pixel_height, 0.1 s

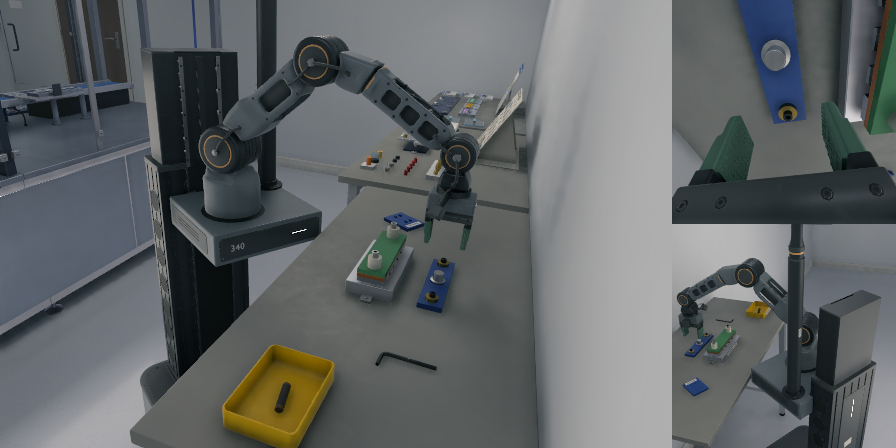R 261 425 898, 0 100 -1, -94 1 34, 66. Base. Camera 520, 2 41 91, 100 -6 0

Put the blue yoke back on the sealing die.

R444241089500500500500 B500500500
